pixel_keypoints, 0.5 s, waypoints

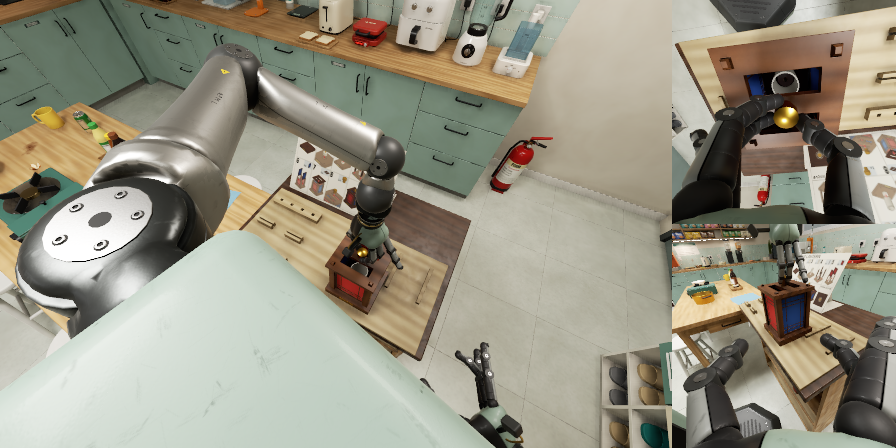R 231 316 560, -50 -63 60, 87 -42 28, 85, tips 0 -52 145, 23 100 131, 0 50 147, -23 100 131. L 78 73 710, 0 57 82, -74 -55 38, 20, tips 0 21 145, 23 -10 146, 0 -16 146, -23 -96 134. Base. Head 42 55. Camera 855, 0 -57 -82

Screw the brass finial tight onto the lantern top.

R653812501586742498625698502t500499500i500502498m500500500r500502498 L532504496527534496529546498t500483493i500512494m500514495r500507505 B501500500 E499500
